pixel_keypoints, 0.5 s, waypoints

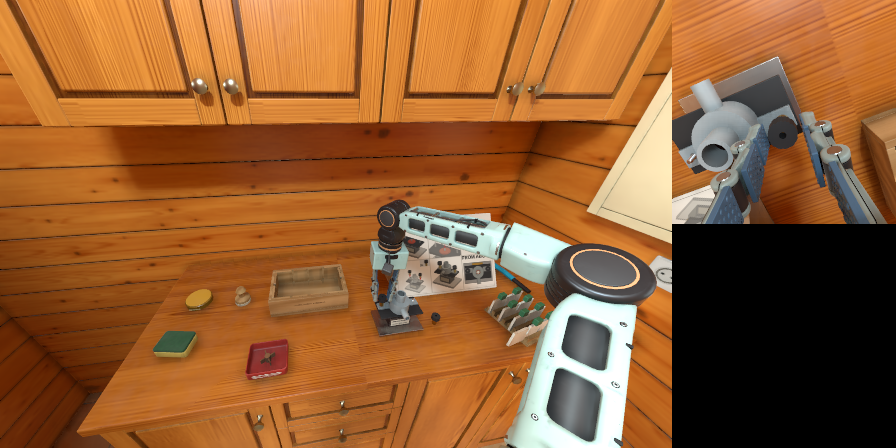R 147 222 709, -1 88 48, -100 1 -2, 33. Base. Camera 662, 0 -88 -48

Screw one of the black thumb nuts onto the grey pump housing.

R550558501549603501542603501 B500500500
